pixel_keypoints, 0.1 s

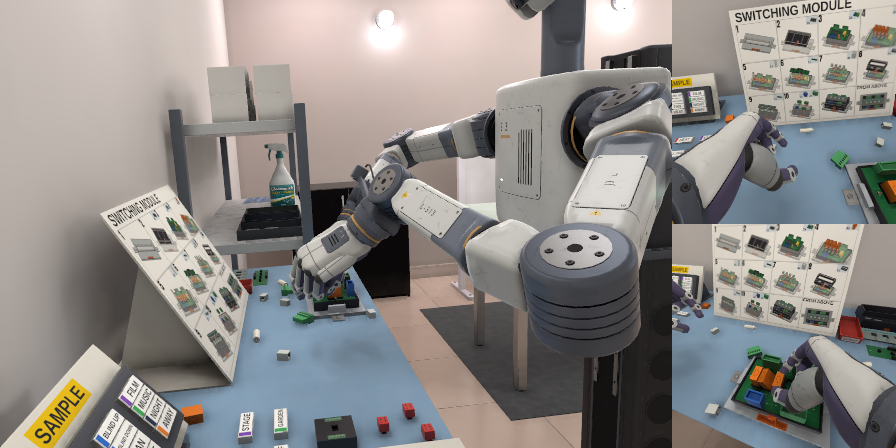R -11 115 1050, 11 89 -44, -99 8 -10, 11, tips 15 28 124, 15 62 125, 6 45 63, -10 43 56, -22 42 51. L -35 111 828, -14 78 61, 93 -12 36, 19, tips 15 -23 124, 15 -71 125, 6 -43 74, -10 -40 65, -22 -39 59. Base. Camera 351, -6 -98 -18

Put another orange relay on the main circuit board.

R488504500499579500490580501t501513497i502489497m500500500r500500500l500500500 L487515500488595499468600501t500500500i500501500m500500500r500500500l500500500 B500500500
